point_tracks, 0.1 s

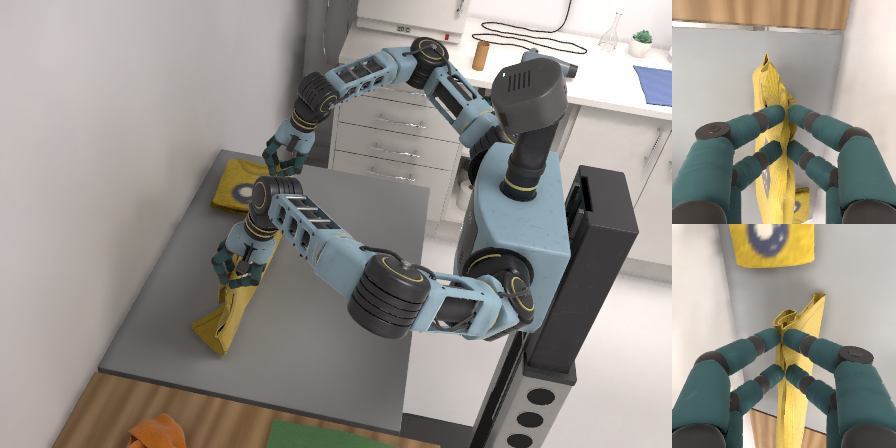R -131 -128 1560, -43 65 63, 89 44 15, 0, tips 19 -10 129, 19 7 128, -19 8 129, -19 -8 129. L -193 96 1285, -43 65 63, -89 -44 -16, 0, tips 18 10 129, 19 -6 128, -19 -8 128, -19 8 129. Base. Camera 1152, 10 -76 -64
0: (298.4, 127.9, 1.484)
1: (273.5, 164.8, 1.558)
2: (281.5, 168.8, 1.561)
3: (0.019, -0.010, 0.129)
4: (0.019, 0.007, 0.128)
5: (-0.019, 0.008, 0.129)
6: (-0.019, -0.008, 0.129)
10: (254.9, 233.3, 1.210)
11: (227.1, 271.9, 1.283)
12: (236.8, 276.4, 1.286)
13: (0.018, 0.010, 0.129)
14: (0.019, -0.006, 0.128)
15: (-0.019, -0.008, 0.128)
16: (-0.019, 0.008, 0.129)
base: (0.000, 0.000, 0.000)

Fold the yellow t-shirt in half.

0: (301.5, 130.5, 1.486)
1: (277.1, 167.5, 1.560)
2: (285.1, 171.4, 1.563)
3: (0.019, 0.016, 0.113)
4: (0.019, -0.028, 0.100)
5: (-0.019, -0.028, 0.100)
6: (-0.019, 0.029, 0.100)
10: (258.8, 235.9, 1.211)
11: (231.5, 274.8, 1.285)
12: (241.2, 279.2, 1.288)
13: (0.018, -0.016, 0.113)
14: (0.019, 0.028, 0.100)
15: (-0.019, 0.028, 0.100)
16: (-0.019, -0.028, 0.100)
